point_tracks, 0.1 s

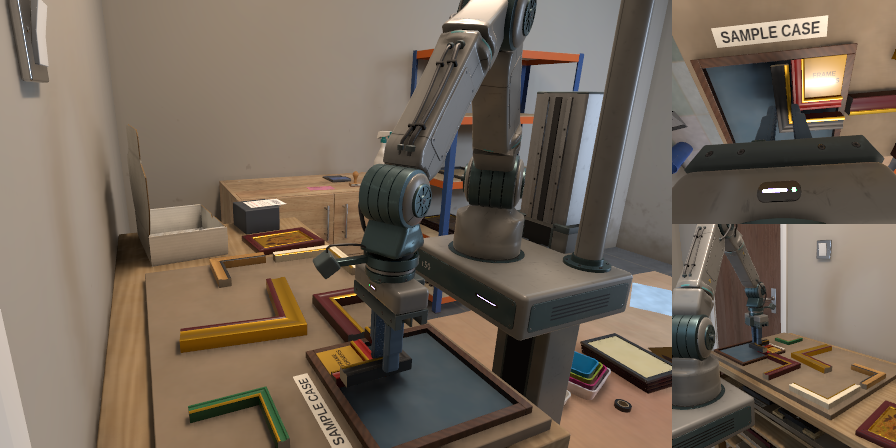R 66 179 592, -2 96 29, -40 -28 87, 21. Base. Camera 404, 2 -96 -28
0: (388.8, 273.2, 0.556)
1: (391.6, 362.9, 0.574)
2: (376.5, 346.7, 0.609)
base: (0.000, 0.000, 0.000)

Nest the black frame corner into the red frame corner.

0: (387.6, 282.0, 0.559)
1: (386.5, 366.6, 0.586)
2: (379.0, 358.3, 0.604)
